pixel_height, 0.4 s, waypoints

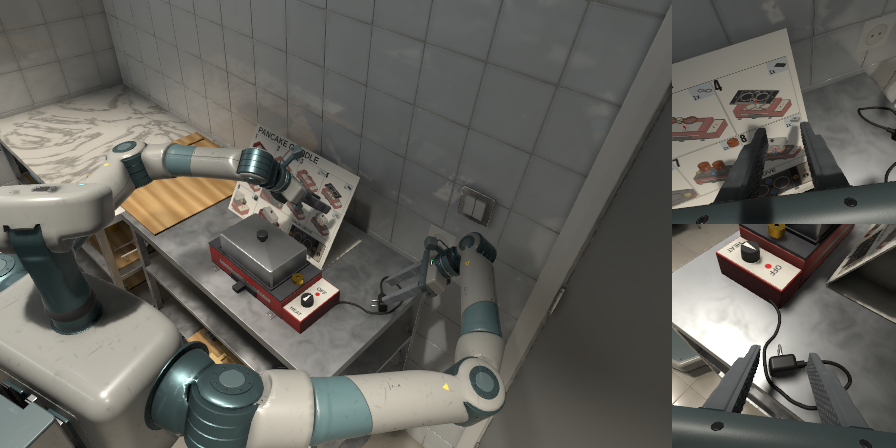R 188 905 809, -65 74 17, 25 0 97, 58. L -3 775 996, 58 71 40, 57 0 -82, 41. Base. Camera 981, 3 65 76, 100 -5 0

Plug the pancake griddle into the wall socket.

R387290067498476485500 L319203206 B500500500
